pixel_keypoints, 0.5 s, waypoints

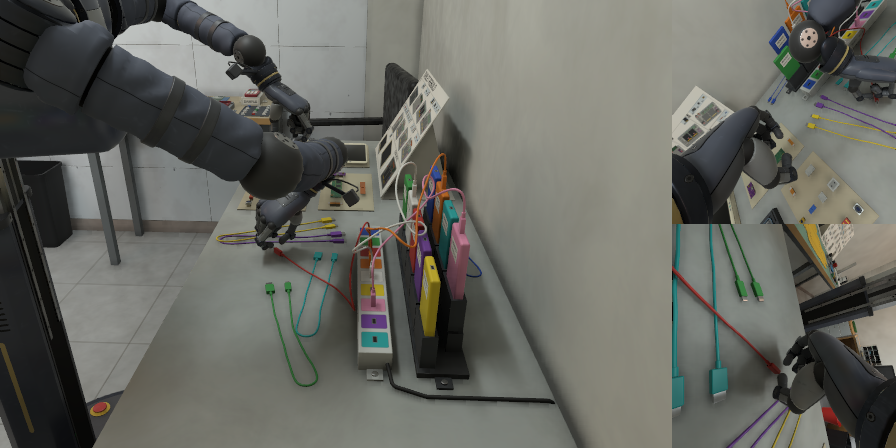R -128 45 1070, -24 73 64, -75 28 -60, 5, tips 18 32 106, 18 62 108, 7 43 74, -10 40 66, -22 39 60. L -104 -188 1194, 0 90 43, -93 -17 33, 14, tips 18 -26 106, 17 -68 108, 6 -43 74, -10 -40 65, -21 -39 60. Base. Camera 1265, 1 -90 -44

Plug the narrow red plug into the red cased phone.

R448480509442541506435546510t500500500i500500500m500500499r500499500l501500499 L453300500449377499460379501t500500500i500499501m500500500r500500500l500499500 B500500500
